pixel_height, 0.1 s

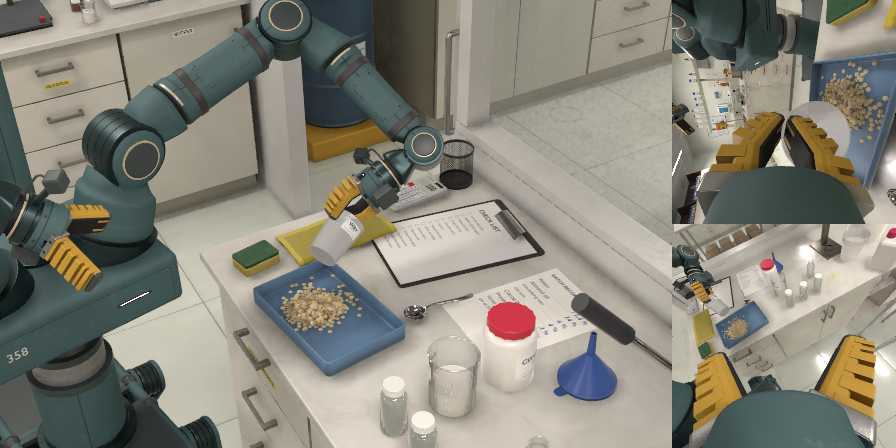R -345 736 1010, 79 60 11, 10 4 -99, 87. L -39 940 1378, -82 46 -34, 45 88 12, 1. Camera 1127, -2 57 82, 100 4 0

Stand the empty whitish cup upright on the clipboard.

R102251392 L347207186514520486499
